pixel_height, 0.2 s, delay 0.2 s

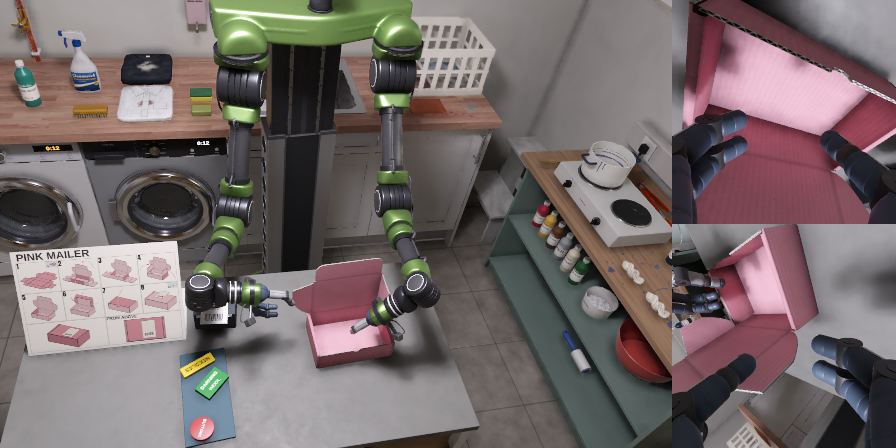R -39 1184 858, 68 69 23, -72 69 5, 45, tips 0 -32 145, 12 30 147, -12 30 147. L 201 1243 852, -29 92 27, -81 -8 -58, 59, tips 0 39 146, 12 -38 147, -12 -38 147. Base. Camera 1354, 7 70 71, 100 -9 0

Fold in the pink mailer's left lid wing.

R281291166505504471501t500500500i500500500m500500500 L363324110501500498501t500500500i500499500m500500500 B500500500
